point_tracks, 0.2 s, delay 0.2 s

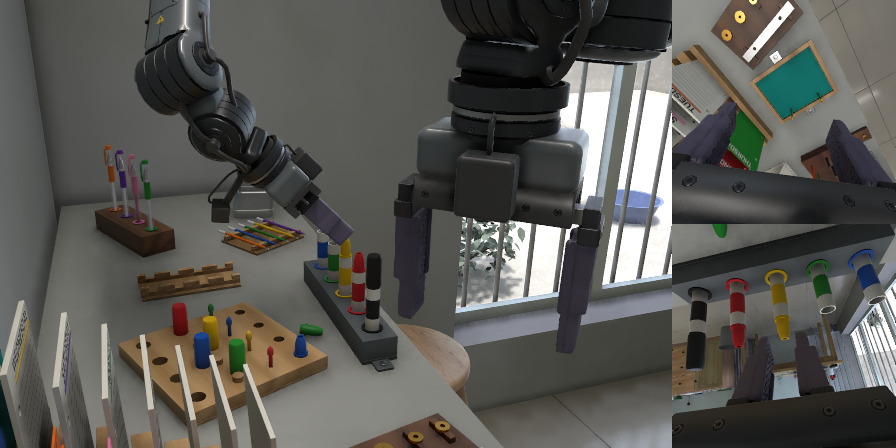R 1 5 883, 66 60 45, -30 -33 89, 25. L 101 58 436, -1 94 34, 90 15 -40, 94. Base. Camera 442, 1 -94 -34
0: (273.0, 170.4, 0.829)
1: (340.7, 232.7, 0.862)
2: (330.5, 221.5, 0.903)
10: (502.5, 131.9, 0.395)
11: (575.1, 327.8, 0.413)
12: (404.8, 292.6, 0.459)
base: (0.000, 0.000, 0.000)

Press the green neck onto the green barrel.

0: (280.3, 152.1, 0.819)
1: (329.2, 233.6, 0.844)
2: (323.6, 221.8, 0.886)
10: (502.8, 132.3, 0.395)
11: (575.5, 328.0, 0.413)
12: (405.3, 292.9, 0.459)
